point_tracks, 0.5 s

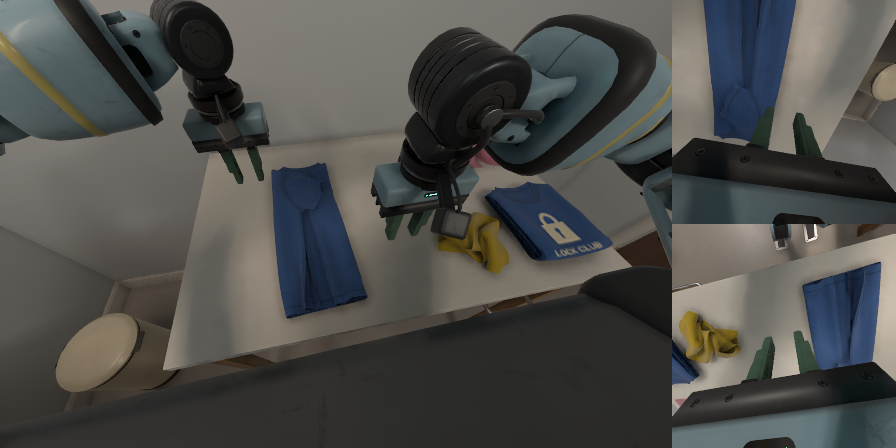R 106 8 358, 1 58 81, -98 16 -11, 28. L -166 -94 428, 0 59 81, -98 17 -12, 28. Base. Head -11 54. Camera 1280, 0 -58 -81
0: (425.9, 170.3, 0.260)
1: (415.6, 225.8, 0.360)
2: (387.1, 230.8, 0.355)
10: (222.8, 111.6, 0.331)
11: (235.4, 175.5, 0.426)
12: (261.0, 171.9, 0.431)
base: (0.000, 0.000, 0.000)
head: (-0.200, 0.948)

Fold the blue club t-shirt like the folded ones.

0: (423.9, 179.6, 0.263)
1: (412.8, 235.9, 0.360)
2: (383.0, 234.6, 0.360)
10: (220.2, 135.7, 0.318)
11: (237.3, 193.5, 0.417)
12: (262.5, 193.4, 0.415)
